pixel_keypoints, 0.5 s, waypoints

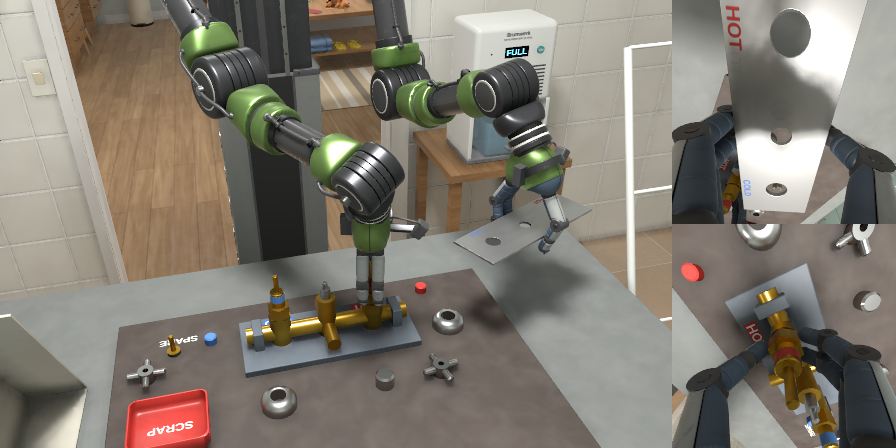R 57 103 992, 4 88 47, -9 47 -88, 29, tips 0 -24 145, 12 23 146, -12 21 146. L 303 16 1001, 4 85 52, 59 40 -70, 56, tips 0 38 145, 12 -35 146, -12 -35 146. Base. Camera 693, -4 -86 -51

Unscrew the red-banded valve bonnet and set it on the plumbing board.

R535495500538579505533612494t500494501i500506500m500509501 L696412500702524505672501495t500492499i500505499m500504500 B500500500
